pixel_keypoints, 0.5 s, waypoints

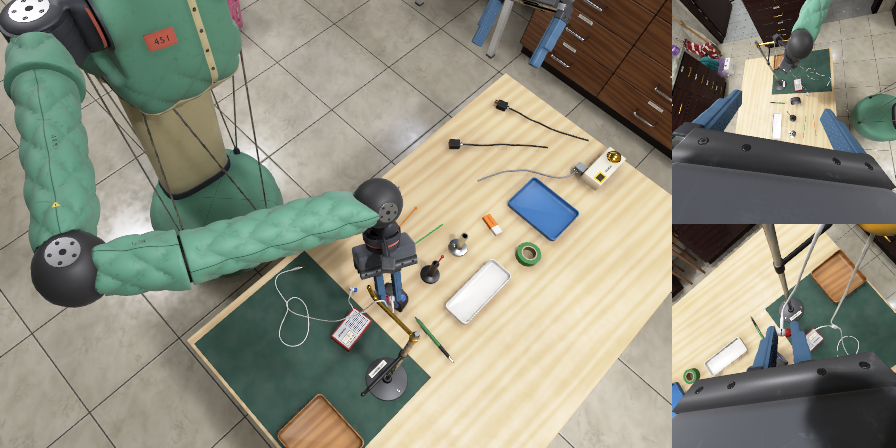R 105 140 1049, 15 85 50, -95 27 -16, 19. L 277 -285 870, -40 86 31, -56 -50 66, 110. Camera 1292, 4 -44 -90

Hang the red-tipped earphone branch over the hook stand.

R546528500568598502537612498 L707134499
